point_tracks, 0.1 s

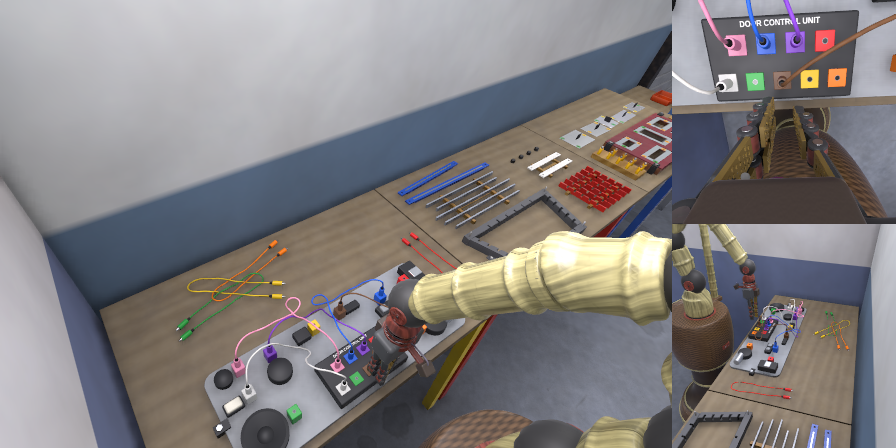R 107 326 861, -9 69 72, 81 -37 45, 22. Base. Camera 1755, 6 -71 -70
0: (393.0, 343.7, 0.774)
1: (375.2, 373.3, 0.851)
2: (389.5, 363.0, 0.870)
base: (0.000, 0.000, 0.000)

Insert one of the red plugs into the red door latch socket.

0: (401.8, 327.7, 0.748)
1: (381.2, 359.6, 0.825)
2: (399.3, 349.9, 0.844)
